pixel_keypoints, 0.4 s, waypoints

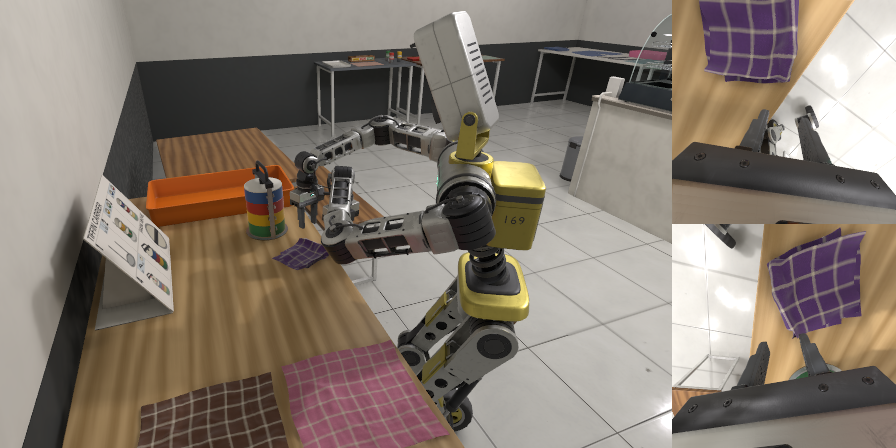R -95 -6 1438, -1 90 44, -70 31 -64, 42. L 11 45 1345, -4 88 48, 75 -29 59, 42. Base. Camera 760, 0 -88 -48

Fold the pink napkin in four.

R470444496478489499464498500 L505468491514515492497526490
